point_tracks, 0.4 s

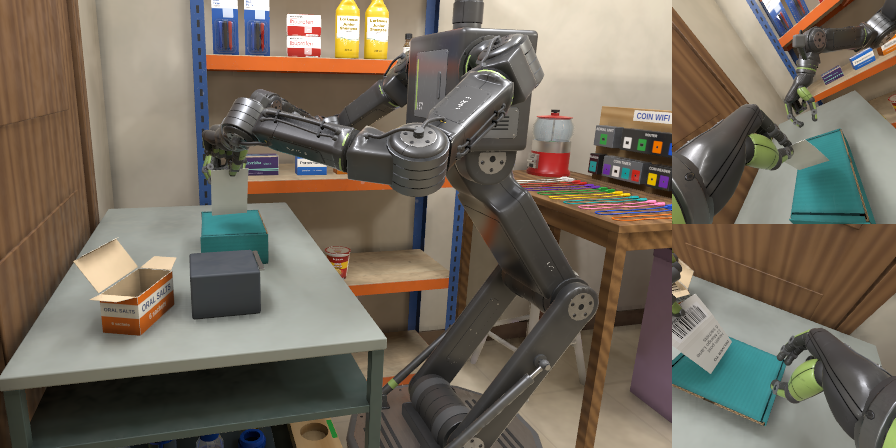R -258 -101 1265, 8 99 -12, -97 5 -24, 31, tips 15 24 125, 24 70 125, 6 70 125, -10 40 66, -22 39 60. L -214 -115 1097, -18 68 71, 42 71 -57, 0, tips 15 -40 124, 17 -50 125, 7 -45 63, -10 -43 56, -22 -42 51. Base. Camera 372, 2 -97 -26
0: (223.4, 131.2, 1.279)
1: (237.1, 180.1, 1.271)
2: (214.9, 180.7, 1.259)
3: (0.015, 0.024, 0.125)
4: (0.024, 0.070, 0.125)
5: (0.006, 0.070, 0.125)
6: (-0.010, 0.040, 0.066)
7: (-0.022, 0.039, 0.060)
10: (233.0, 119.3, 1.011)
11: (232.1, 170.3, 1.091)
12: (229.1, 163.9, 1.103)
13: (0.015, -0.040, 0.124)
14: (0.017, -0.050, 0.125)
15: (0.007, -0.045, 0.063)
16: (-0.010, -0.043, 0.056)
17: (-0.022, -0.042, 0.051)
base: (0.000, 0.000, 0.000)

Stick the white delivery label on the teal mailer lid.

0: (223.4, 131.2, 1.279)
1: (237.1, 180.1, 1.271)
2: (214.8, 180.8, 1.259)
3: (0.015, 0.023, 0.124)
7: (-0.021, 0.039, 0.059)
10: (230.7, 145.4, 1.032)
11: (229.9, 181.4, 1.133)
12: (228.7, 173.3, 1.141)
13: (0.016, -0.048, 0.121)
14: (0.018, -0.042, 0.122)
16: (-0.010, -0.043, 0.055)
17: (-0.021, -0.041, 0.052)
